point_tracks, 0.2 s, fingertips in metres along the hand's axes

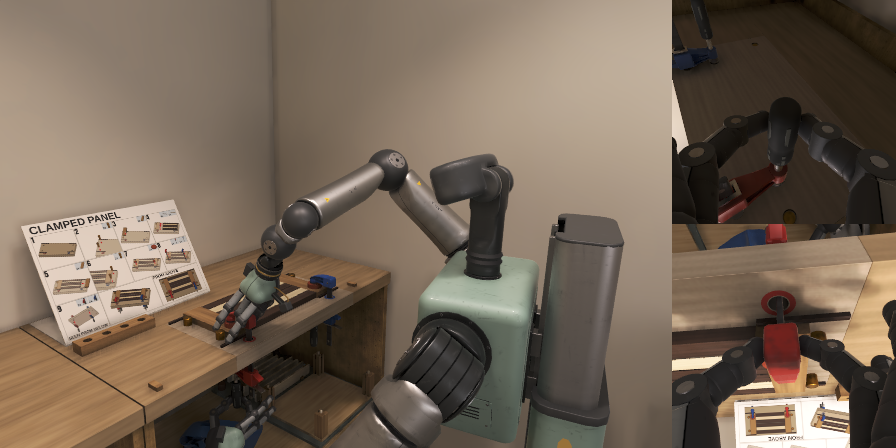R -207 227 1132, -36 81 46, -59 19 -79, 18, tips 0 -20 144, 23 78 145, 0 16 146, -23 77 145. L -257 459 1231, 8 -57 81, -100 -2 9, 16, tips 0 18 144, 23 -92 138, 0 -16 146, -23 -91 138. Base. Camera 1413, 1 -97 -24
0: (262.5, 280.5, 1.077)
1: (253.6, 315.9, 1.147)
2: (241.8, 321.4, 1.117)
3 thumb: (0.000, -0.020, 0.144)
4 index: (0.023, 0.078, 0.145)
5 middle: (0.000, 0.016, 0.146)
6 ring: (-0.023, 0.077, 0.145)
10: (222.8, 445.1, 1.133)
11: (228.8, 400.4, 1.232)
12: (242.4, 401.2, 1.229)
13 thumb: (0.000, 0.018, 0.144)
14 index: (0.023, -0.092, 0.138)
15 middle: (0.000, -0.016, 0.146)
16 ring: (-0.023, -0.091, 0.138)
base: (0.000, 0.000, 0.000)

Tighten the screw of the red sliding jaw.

0: (262.2, 281.5, 1.077)
1: (251.3, 317.9, 1.142)
2: (244.1, 321.3, 1.124)
3 thumb: (0.000, 0.004, 0.133)
5 middle: (0.000, -0.020, 0.126)
6 ring: (-0.023, 0.078, 0.146)
10: (215.0, 437.6, 1.138)
11: (231.6, 391.5, 1.227)
12: (238.9, 392.9, 1.221)
13 thumb: (0.000, -0.005, 0.133)
14 index: (0.023, -0.089, 0.140)
15 middle: (0.000, 0.018, 0.127)
16 ring: (-0.023, -0.084, 0.142)
